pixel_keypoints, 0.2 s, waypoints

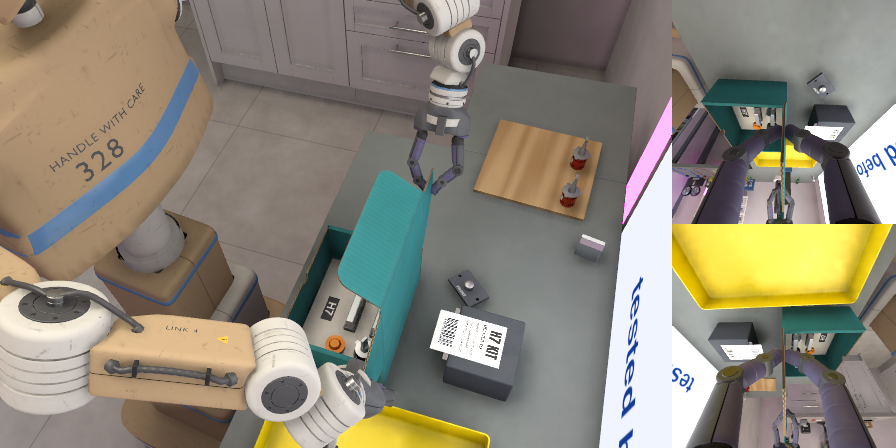R 39 221 808, 23 16 96, -92 -29 27, 0, tips 0 -8 145, 0 6 146. L 165 -67 1009, -10 89 45, 96 20 -19, 0, tips 0 7 146, 0 -7 146. Base. Camera 985, -7 -59 -80

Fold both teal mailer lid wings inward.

R498743506523734505512723505t500512494i500484491 L596341503591441504580439500t500488494i500517491 B500500500
